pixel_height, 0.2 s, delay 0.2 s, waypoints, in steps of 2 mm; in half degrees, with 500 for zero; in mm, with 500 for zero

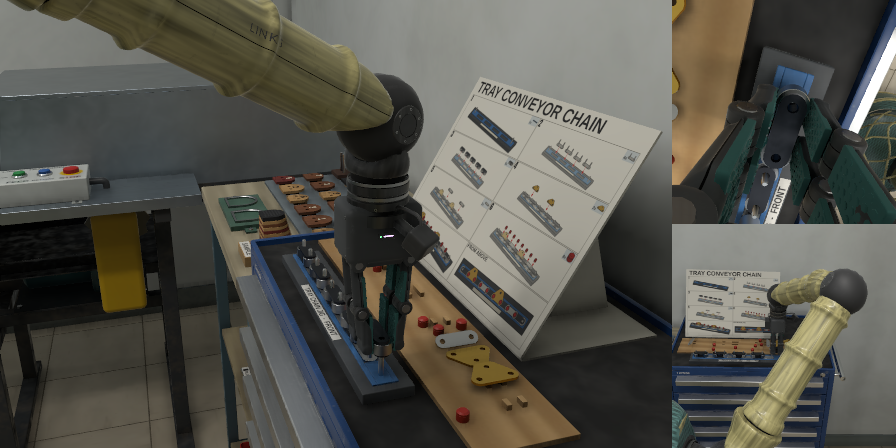R 40 372 669, 0 100 0, -96 0 -28, 22. Camera 1400, 0 35 94, 100 1 0

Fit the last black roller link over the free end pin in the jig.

R375333509500498500478
